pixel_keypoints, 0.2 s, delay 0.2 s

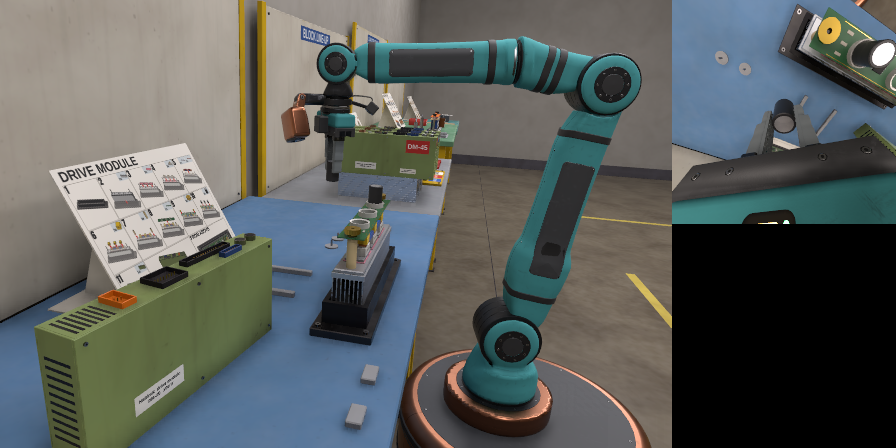R -6 -133 1127, -5 95 30, 41 29 -86, 28. Camera 433, 4 -96 -28

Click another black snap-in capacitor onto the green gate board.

R523319389517407382522409402
